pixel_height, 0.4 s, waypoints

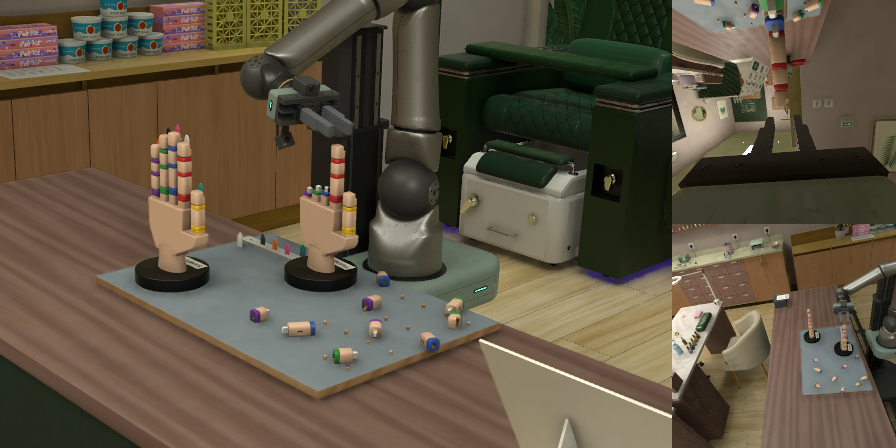R 13 390 1726, 57 19 -79, 81 1 59, 26. Base. Camera 670, 1 30 95, 100 -3 0

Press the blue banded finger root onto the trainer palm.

R336127280500500500500 B481500500
